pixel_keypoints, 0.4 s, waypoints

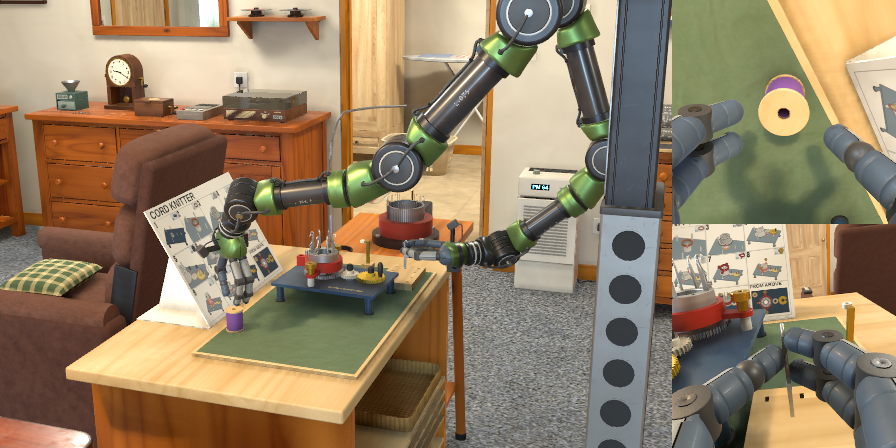R 180 65 2265, -94 -7 35, 35 -25 90, 0, tips 0 -7 146, 12 9 147, -12 9 146. L -227 154 2003, 3 97 25, -58 -19 79, 52, tips 0 35 146, 12 -34 147, -12 -34 147. Base. Camera 795, -1 -96 -28

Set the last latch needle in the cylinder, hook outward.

R564498496516500469514496473t500506497i500496498m500495498 L394524500388596501405609499t500500500m500500500 B500500500
